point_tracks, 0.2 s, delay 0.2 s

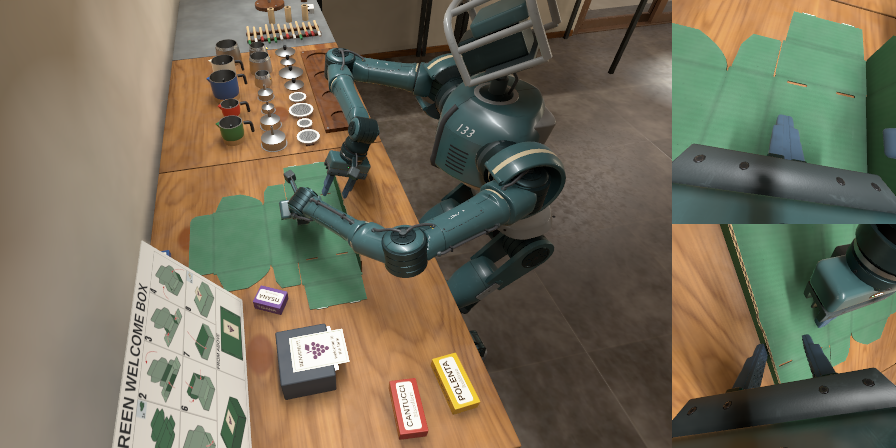R -2 -90 1218, -34 69 63, -92 -9 -39, 50. L -106 -35 1254, -14 8 99, 98 -15 15, 0. Base. Camera 1685, -2 -68 -73
0: (349.7, 157.1, 1.142)
1: (345.6, 192.5, 1.232)
2: (322.6, 189.5, 1.205)
10: (300.5, 206.0, 1.135)
11: (301.4, 210.3, 1.255)
12: (294.6, 211.3, 1.252)
base: (0.000, 0.000, 0.000)

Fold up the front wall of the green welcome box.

0: (347.0, 165.8, 1.163)
1: (333.5, 200.1, 1.244)
2: (313.0, 193.2, 1.208)
10: (301.7, 209.8, 1.150)
11: (303.7, 214.5, 1.270)
12: (296.9, 215.5, 1.268)
